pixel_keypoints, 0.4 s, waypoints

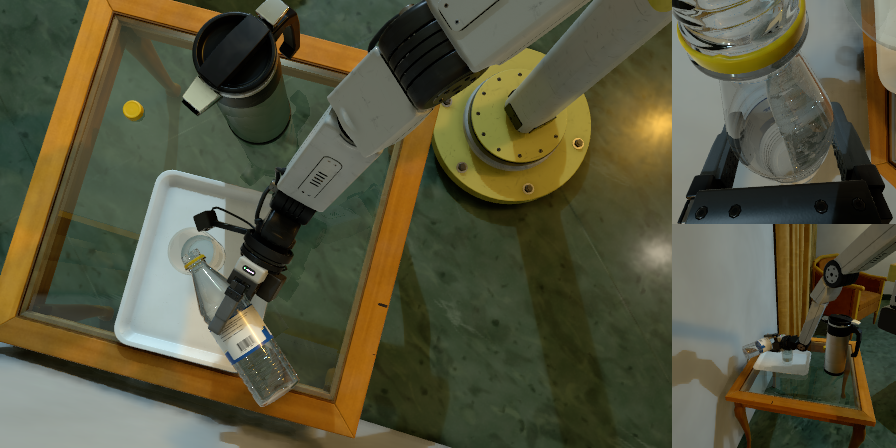R -147 127 916, -50 85 16, 18 -8 98, 62. Camera 1543, 0 -11 -99

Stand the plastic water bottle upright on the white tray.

R433526499381646502400631492
